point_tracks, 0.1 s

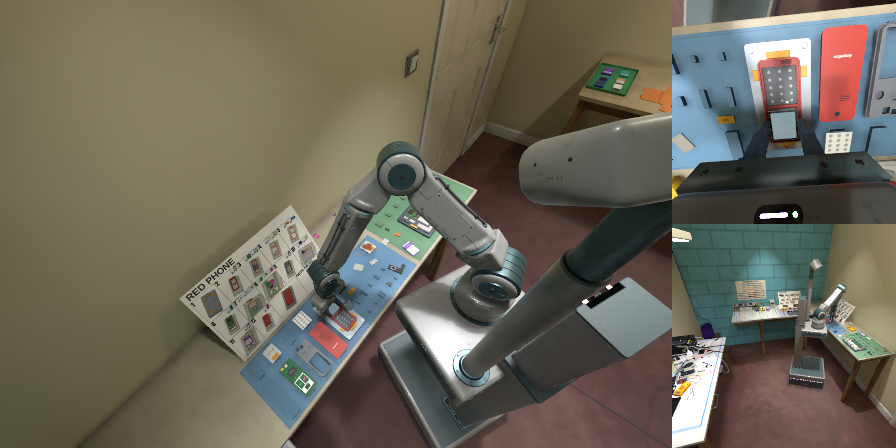R -15 272 994, 8 61 78, -65 63 -43, 40. Base. Camera 985, -8 -61 -79
0: (326.6, 289.2, 0.899)
1: (336.2, 298.5, 1.006)
2: (324.5, 312.0, 0.981)
base: (0.000, 0.000, 0.000)

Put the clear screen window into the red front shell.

0: (326.6, 289.4, 0.901)
1: (336.0, 298.9, 1.007)
2: (324.7, 311.9, 0.982)
